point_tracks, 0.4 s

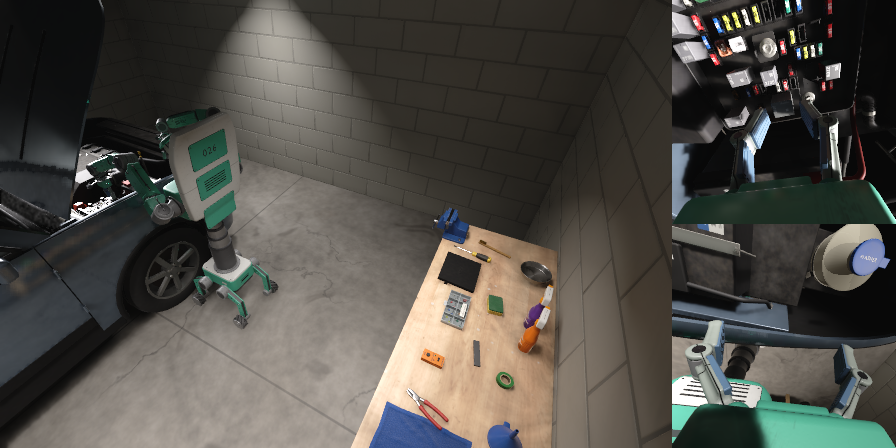R -1141 -484 2263, 0 77 64, 48 -56 67, 116. L -1497 -186 2153, 0 77 64, -87 -31 37, 40. Base. Camera 2211, 0 -77 -64
0: (166.4, 137.8, 2.186)
1: (164.0, 158.0, 2.217)
2: (180.0, 149.9, 2.308)
10: (102.0, 179.8, 2.076)
11: (107.6, 193.9, 2.164)
12: (113.2, 196.4, 2.142)
base: (0.000, 0.000, 0.000)

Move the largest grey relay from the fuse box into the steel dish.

10: (103.3, 182.1, 2.087)
11: (108.9, 196.1, 2.175)
12: (114.4, 198.6, 2.153)
